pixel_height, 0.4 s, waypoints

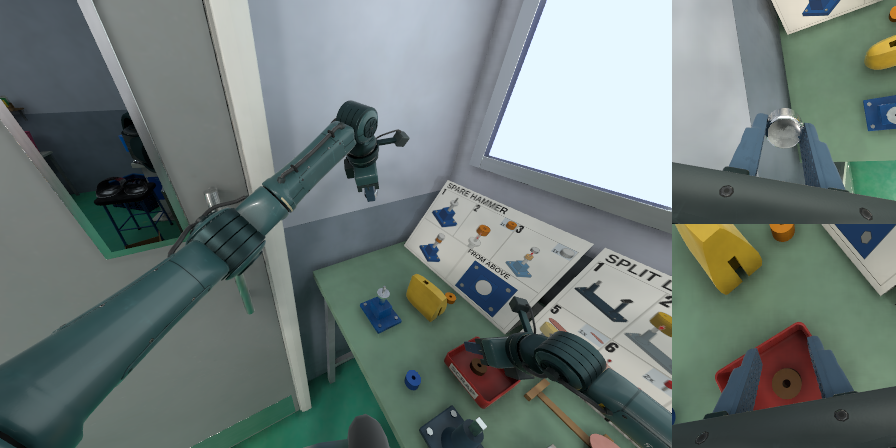R 343 533 282, -4 84 54, 100 0 7, 46. L 89 251 535, 24 86 44, 3 45 -89, 32. Base. Camera 589, 0 55 83, 100 0 0

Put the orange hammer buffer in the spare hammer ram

R469318054500470503500 L369189340500500500490 B500500500
